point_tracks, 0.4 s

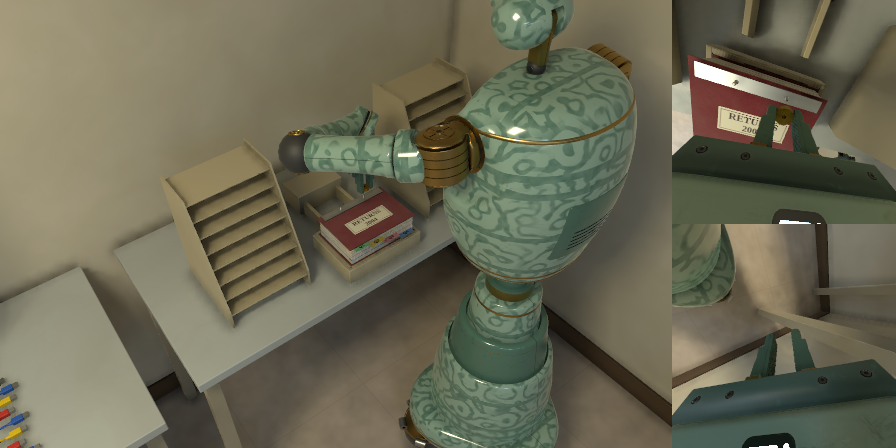R 621 110 1942, -26 34 90, -53 -83 16, 22. L 80 -105 1696, 7 73 68, 76 -48 43, 22. Base. Camera 2041, -6 -73 -69
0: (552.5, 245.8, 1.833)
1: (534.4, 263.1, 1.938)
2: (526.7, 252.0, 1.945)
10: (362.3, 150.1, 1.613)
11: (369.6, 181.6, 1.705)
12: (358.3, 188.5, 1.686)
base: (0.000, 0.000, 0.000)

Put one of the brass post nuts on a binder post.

0: (552.5, 245.8, 1.833)
1: (534.5, 263.1, 1.938)
2: (526.8, 252.0, 1.945)
10: (360.7, 154.9, 1.634)
11: (365.0, 187.6, 1.721)
12: (359.7, 190.8, 1.712)
